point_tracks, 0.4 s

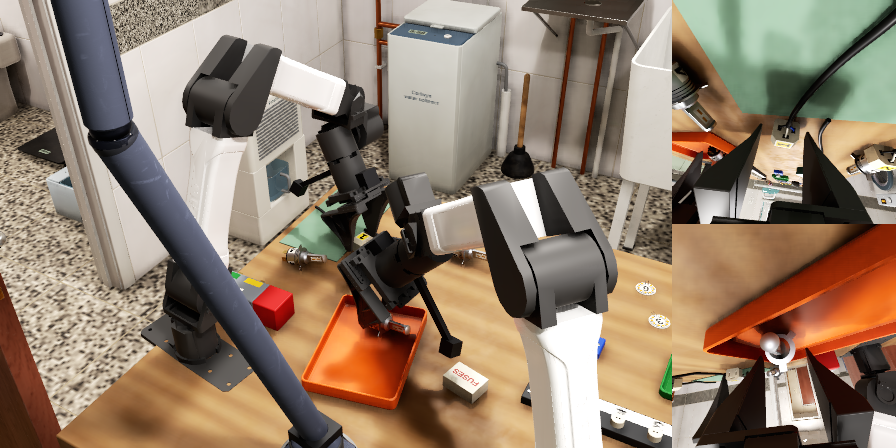R 61 132 1114, -49 38 78, -65 44 -62, 54. L 40 24 1290, 38 91 17, 72 -40 57, 55. Camera 779, -5 -82 -57
0: (422.7, 286.6, 1.020)
1: (390.9, 299.6, 1.137)
2: (360.4, 325.3, 1.091)
10: (331.7, 172.8, 1.270)
11: (373.1, 228.4, 1.311)
12: (342.7, 246.3, 1.269)

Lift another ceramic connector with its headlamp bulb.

0: (456.3, 256.1, 0.996)
1: (415.6, 260.9, 1.114)
2: (384.9, 287.0, 1.070)
10: (347.2, 135.5, 1.266)
11: (391.6, 188.5, 1.311)
12: (362.7, 208.3, 1.271)
